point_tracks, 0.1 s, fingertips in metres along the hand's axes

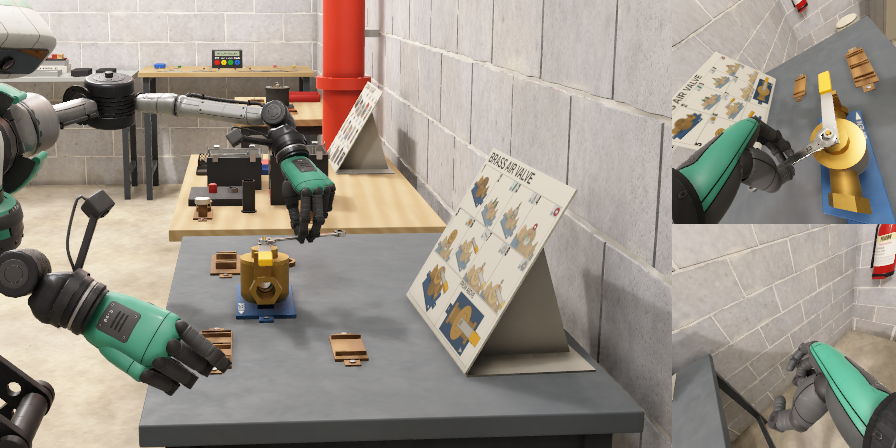R -135 149 1217, 62 48 62, 64 16 -76, 25, tips 16 19 106, 16 75 108, 6 43 74, -10 40 66, -21 39 60. L -58 18 1967, 1 99 15, -55 -12 83, 8, tips 14 -32 124, 24 -55 125, 6 -56 126, -10 -43 56, -22 -42 51. Base. Camera 534, 0 -98 -20
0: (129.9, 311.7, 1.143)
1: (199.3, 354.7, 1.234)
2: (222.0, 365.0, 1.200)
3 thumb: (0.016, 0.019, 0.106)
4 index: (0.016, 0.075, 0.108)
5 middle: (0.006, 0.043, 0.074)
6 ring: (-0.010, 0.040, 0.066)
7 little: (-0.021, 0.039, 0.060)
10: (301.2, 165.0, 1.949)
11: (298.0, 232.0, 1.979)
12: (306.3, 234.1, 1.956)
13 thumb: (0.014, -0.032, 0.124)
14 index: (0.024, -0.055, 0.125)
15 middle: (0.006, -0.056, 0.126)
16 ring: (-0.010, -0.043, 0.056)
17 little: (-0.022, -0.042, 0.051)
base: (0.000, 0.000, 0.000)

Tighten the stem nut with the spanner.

0: (129.9, 311.7, 1.143)
1: (199.2, 354.7, 1.234)
2: (222.1, 365.1, 1.200)
3 thumb: (0.016, 0.020, 0.107)
10: (302.7, 164.4, 1.952)
11: (300.7, 231.6, 1.978)
12: (306.6, 233.1, 1.962)
13 thumb: (0.014, -0.052, 0.117)
14 index: (0.022, -0.045, 0.121)
15 middle: (0.006, -0.046, 0.120)
16 ring: (-0.011, -0.042, 0.056)
17 little: (-0.021, -0.041, 0.052)
